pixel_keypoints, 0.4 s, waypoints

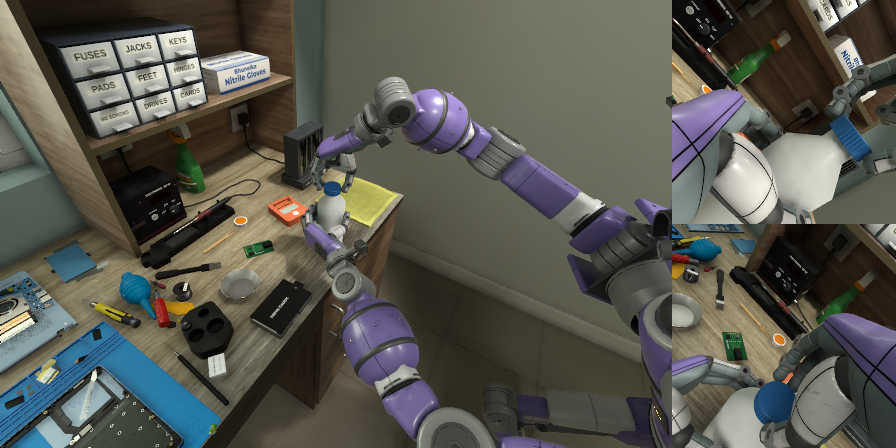R -8 -88 712, -6 76 65, -97 -19 13, 40, tips 15 19 124, 24 75 125, 6 72 125, -10 43 56. L -12 -28 758, 27 -62 74, 96 21 -17, 60, tips 15 -10 124, 21 -85 125, 4 -86 125, -12 -86 122. Camera 1337, 6 -76 -65

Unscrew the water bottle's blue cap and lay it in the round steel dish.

R498367501506452477485430523t500493500i500507500m500509500r500498509 L483533495507484504480479494t500482498i500510499m500505499r500504500
